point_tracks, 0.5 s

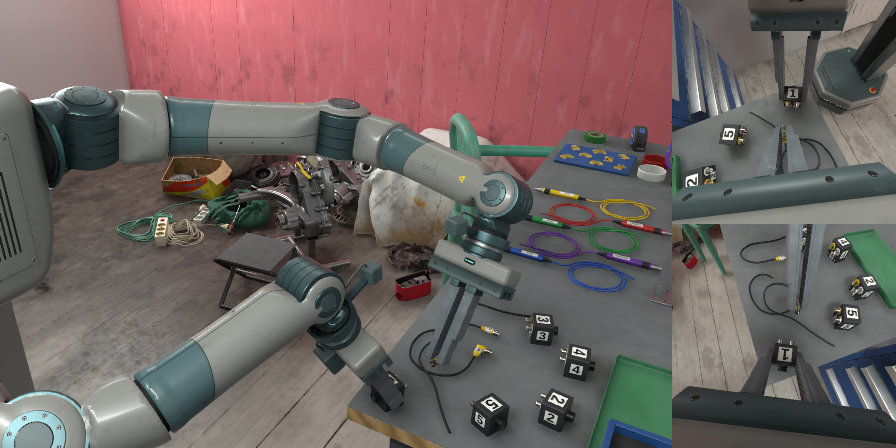R 73 250 979, 41 64 64, 54 40 -74, 39. L 160 201 1004, -36 93 8, -71 -33 62, 9. Camera 705, 1 -88 -47
0: (352.3, 347.1, 0.902)
1: (372.3, 377.3, 1.001)
2: (395.6, 400.3, 0.957)
10: (467.9, 281.3, 0.994)
11: (430.9, 348.5, 1.012)
12: (446.1, 357.1, 0.995)

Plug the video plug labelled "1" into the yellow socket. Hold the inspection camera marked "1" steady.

0: (352.2, 347.0, 0.902)
1: (374.1, 379.0, 0.997)
2: (393.6, 398.2, 0.961)
10: (459.3, 302.7, 0.976)
11: (418.7, 366.5, 1.004)
12: (426.9, 374.1, 0.989)
